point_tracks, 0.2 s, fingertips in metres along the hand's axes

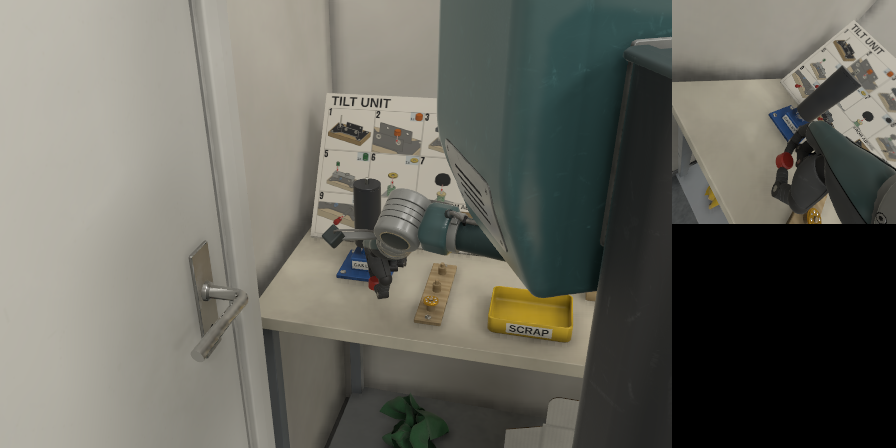R 72 111 1156, 3 86 51, -16 -50 85, 8, tips 17 32 106, 18 66 107, 6 45 62, -10 43 56, -22 42 51. Base. Camera 666, -4 -89 -46
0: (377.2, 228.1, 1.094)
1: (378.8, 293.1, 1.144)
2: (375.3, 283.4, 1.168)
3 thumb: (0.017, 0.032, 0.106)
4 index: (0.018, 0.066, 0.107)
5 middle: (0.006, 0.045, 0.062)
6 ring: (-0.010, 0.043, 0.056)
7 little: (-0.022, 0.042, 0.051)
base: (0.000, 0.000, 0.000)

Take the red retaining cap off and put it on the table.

0: (377.7, 242.0, 1.106)
1: (378.5, 304.3, 1.158)
2: (376.1, 297.3, 1.176)
3 thumb: (0.018, 0.039, 0.103)
4 index: (0.019, 0.059, 0.105)
